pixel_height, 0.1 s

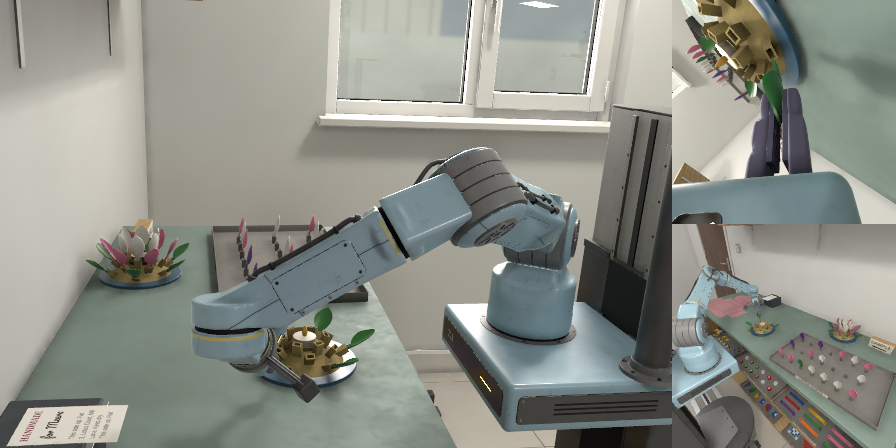R -77 446 853, 18 64 75, -38 75 -55, 3. Base. Camera 508, 1 27 96, 100 -4 0

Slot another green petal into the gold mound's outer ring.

R271363055501499500497 B500500500
